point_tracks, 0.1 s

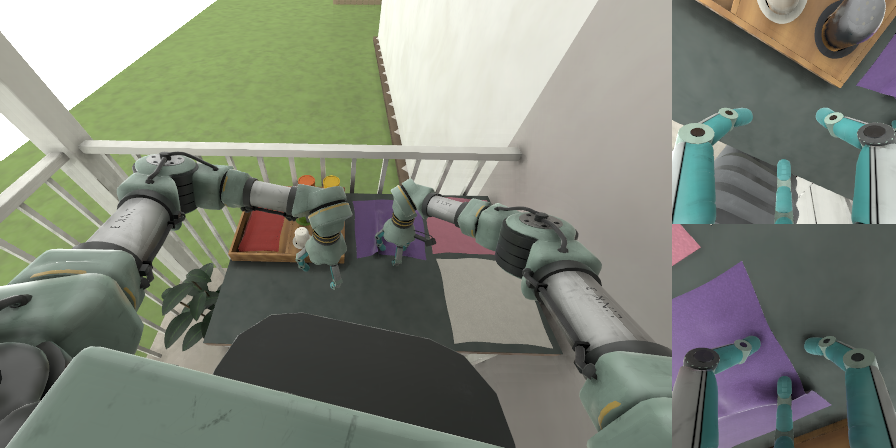R 184 90 809, 1 65 76, -88 36 -30, 57, tips 0 -39 147, 30 18 147, -30 18 146. L -28 116 664, -5 62 78, 54 -64 55, 81, tips 0 49 147, 42 -24 147, -42 -24 147. Base. Head 12 52. Camera 707, 0 -62 -79
0: (399.3, 227.0, 0.719)
1: (402.3, 246.5, 0.821)
2: (382.7, 255.9, 0.798)
3: (0.000, -0.039, 0.147)
4: (0.030, 0.018, 0.147)
5: (-0.030, 0.018, 0.146)
10: (325.3, 241.6, 0.570)
11: (334.6, 253.6, 0.692)
12: (312.8, 282.2, 0.637)
13: (0.000, 0.049, 0.147)
14: (0.042, -0.024, 0.147)
15: (-0.042, -0.024, 0.147)
base: (0.000, 0.000, 0.000)
head: (0.201, 0.901)

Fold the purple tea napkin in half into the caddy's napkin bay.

0: (399.2, 228.0, 0.722)
1: (403.1, 247.1, 0.825)
2: (382.2, 257.2, 0.801)
3: (0.000, -0.041, 0.148)
4: (0.031, 0.018, 0.147)
5: (-0.035, 0.020, 0.148)
10: (325.3, 241.5, 0.570)
11: (334.6, 253.6, 0.692)
12: (312.8, 282.2, 0.637)
15: (-0.042, -0.024, 0.146)
head: (0.203, 0.901)
